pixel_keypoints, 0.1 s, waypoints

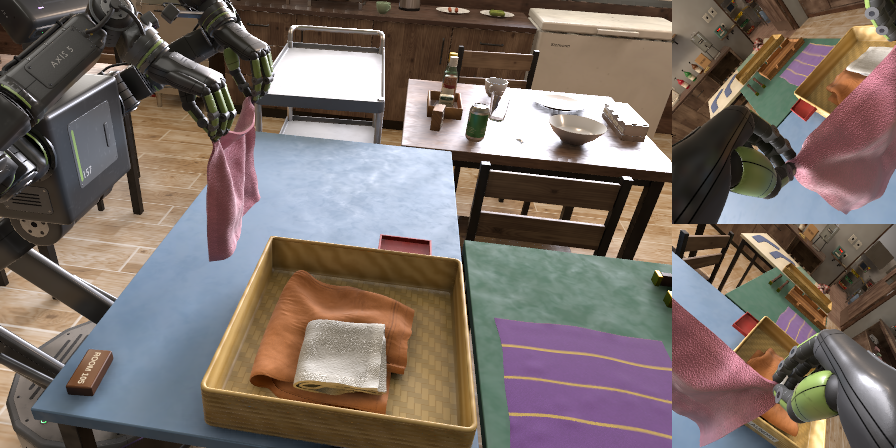R -204 -156 893, 13 85 51, 99 -10 -9, 0, tips 15 44 121, 21 59 125, 4 55 123, -12 54 122, -28 56 109. L -170 -260 1075, 10 88 46, -88 -13 45, 0, tips 15 -42 123, 21 -57 126, 4 -54 124, -12 -50 122, -28 -53 109. Base. Camera 667, 5 -85 -52

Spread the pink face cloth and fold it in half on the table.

R358252498372361498383359499t502507497i499492497m500500500r500501500l500500500 L404213498t502488495i499510497m500502499r500500500l500499500 B500500500
